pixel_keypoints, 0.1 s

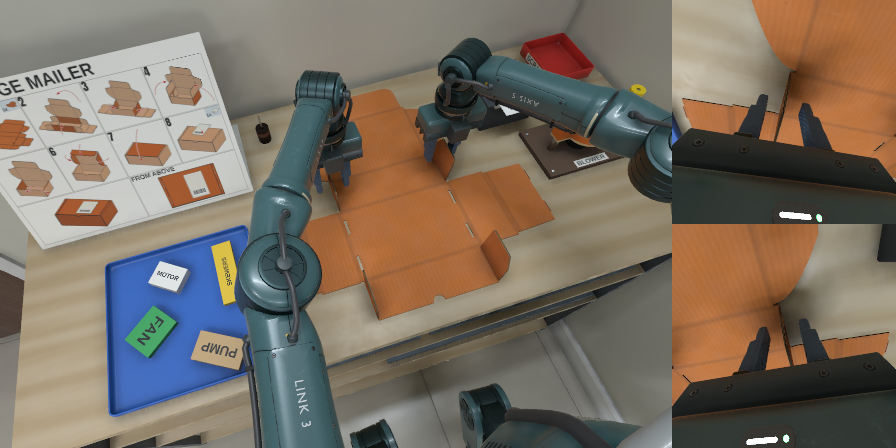R 208 -146 787, 5 47 88, 95 -28 10, 39. L -7 -80 756, 7 54 84, 96 -27 10, 42. Base. Camera 678, -5 -47 -88

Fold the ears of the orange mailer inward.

R615325498593395499613386498 L490368499501433497489439501 B500500500
